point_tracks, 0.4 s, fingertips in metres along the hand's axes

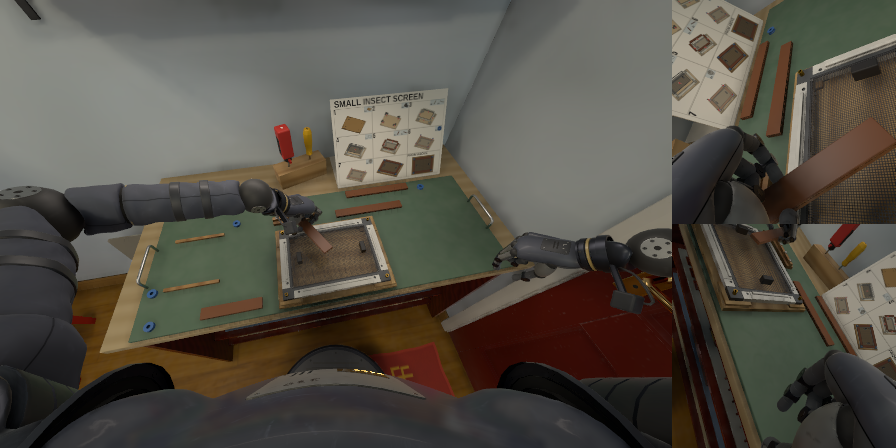R 406 112 531, 0 58 82, -78 -51 36, 14, tips 15 26 124, 16 68 125, 6 43 74, -10 40 66, -21 39 60. L -91 10 677, -3 59 81, -76 51 -40, 15, tips 17 -26 107, 17 -67 108, 6 -45 63, -10 -43 56, -22 -42 51. Base. Head 0 55. Camera 1456, 0 -57 -82
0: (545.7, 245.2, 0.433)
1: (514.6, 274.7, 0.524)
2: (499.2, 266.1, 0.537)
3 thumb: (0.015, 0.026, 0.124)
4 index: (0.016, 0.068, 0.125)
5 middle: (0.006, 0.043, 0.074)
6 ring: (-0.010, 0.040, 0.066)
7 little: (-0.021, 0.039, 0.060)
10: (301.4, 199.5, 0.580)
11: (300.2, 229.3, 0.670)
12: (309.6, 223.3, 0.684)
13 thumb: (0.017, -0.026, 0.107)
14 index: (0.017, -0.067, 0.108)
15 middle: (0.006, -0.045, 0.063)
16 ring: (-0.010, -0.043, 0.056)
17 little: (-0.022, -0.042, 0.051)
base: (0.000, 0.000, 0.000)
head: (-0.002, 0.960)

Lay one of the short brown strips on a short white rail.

0: (546.0, 245.2, 0.432)
1: (514.8, 274.7, 0.524)
2: (499.3, 266.1, 0.537)
4 index: (0.015, 0.068, 0.126)
5 middle: (0.006, 0.044, 0.074)
7 little: (-0.021, 0.039, 0.059)
10: (339.8, 199.0, 0.581)
11: (334.6, 226.7, 0.676)
12: (340.5, 224.4, 0.681)
13 thumb: (0.017, -0.031, 0.104)
14 index: (0.018, -0.059, 0.105)
15 middle: (0.006, -0.045, 0.062)
